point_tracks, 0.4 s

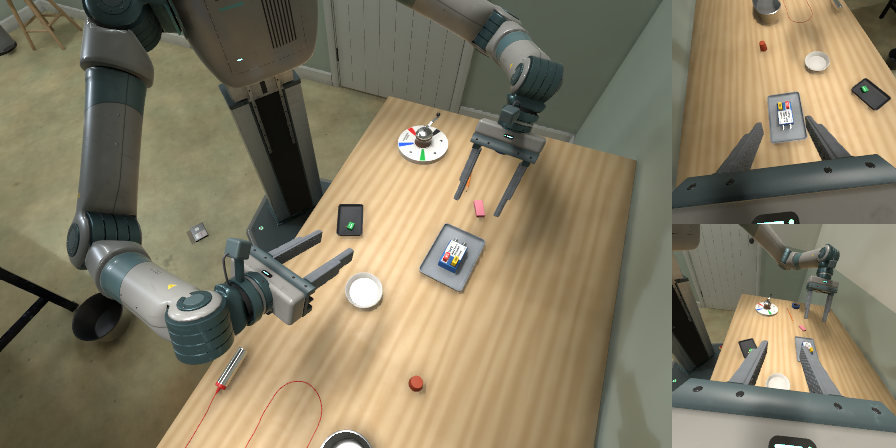R -9 41 624, 61 -33 72, 77 44 -46, 60. L 313 -48 781, -23 85 47, -83 -42 36, 78. Camera 819, -9 -53 -84
0: (280.5, 276.1, 0.538)
1: (312.8, 235.9, 0.642)
2: (347.6, 257.1, 0.606)
10: (501.9, 149.2, 0.725)
11: (455.9, 192.3, 0.798)
12: (499.6, 210.2, 0.763)

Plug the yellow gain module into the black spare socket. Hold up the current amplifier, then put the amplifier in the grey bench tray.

0: (280.6, 276.2, 0.538)
1: (312.9, 236.0, 0.642)
2: (347.7, 257.2, 0.606)
10: (502.4, 148.0, 0.724)
11: (456.2, 191.2, 0.797)
12: (500.0, 209.1, 0.762)
